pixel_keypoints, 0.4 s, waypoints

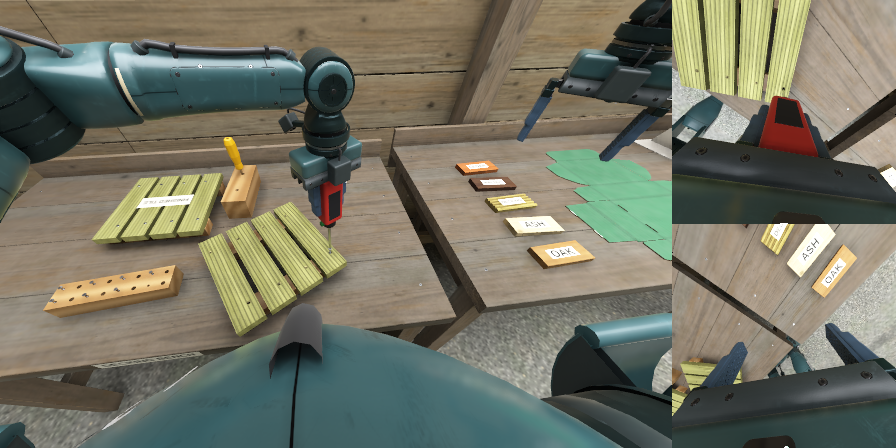R 392 -140 384, -1 67 74, 84 40 -36, 110. L -16 -40 436, -1 66 75, 81 -43 40, 42. Base. Camera 504, 0 -68 -73

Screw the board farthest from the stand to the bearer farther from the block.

R792250506682362504773393505 L490397535502470522481486532 B500500500
